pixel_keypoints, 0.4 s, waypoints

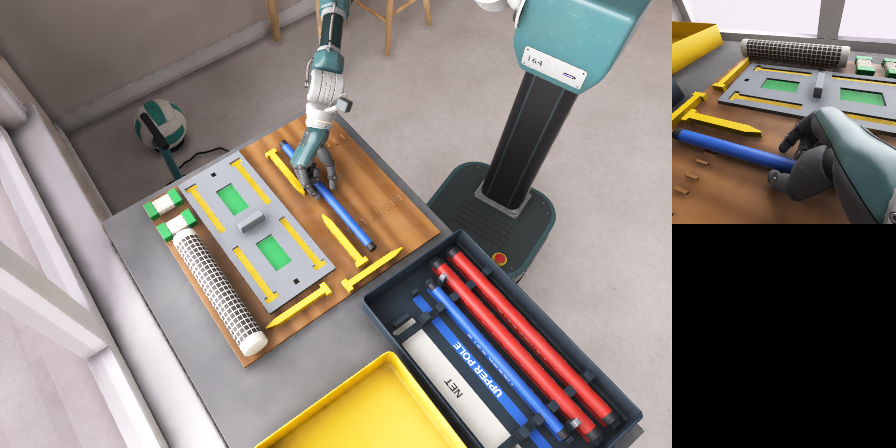R -27 -79 1172, 38 82 43, -81 52 -28, 14, tips 15 27 125, 16 67 125, 6 44 74, -10 40 66, -21 39 60. Base. Camera 1005, -3 -50 -87

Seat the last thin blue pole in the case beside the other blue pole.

R466378504492444503482453504t499504500i500497500m500500500l500500500 B500500500
